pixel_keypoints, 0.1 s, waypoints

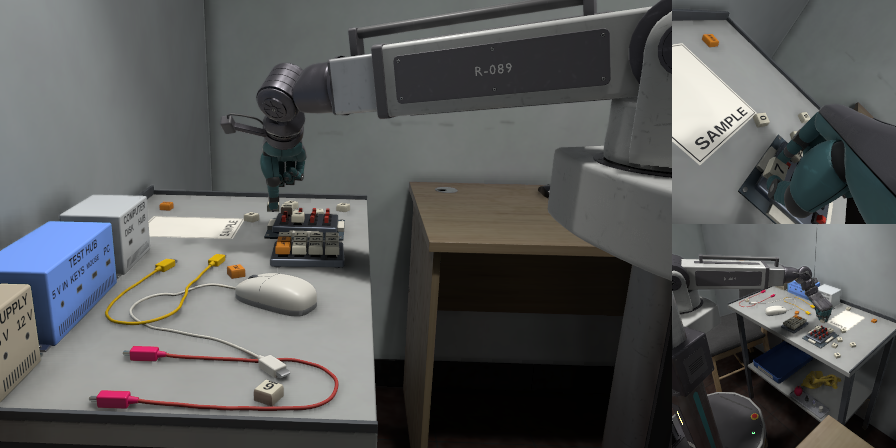R -111 -40 1101, -4 96 29, -9 -29 95, 0, tips 15 33 121, 16 64 122, 7 33 70, -8 29 65, -17 31 56. Base. Camera 350, 2 -96 -29

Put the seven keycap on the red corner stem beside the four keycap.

R448367507447469509448466504t501513495i502485496m500500500r500500499l501500500 B500500500
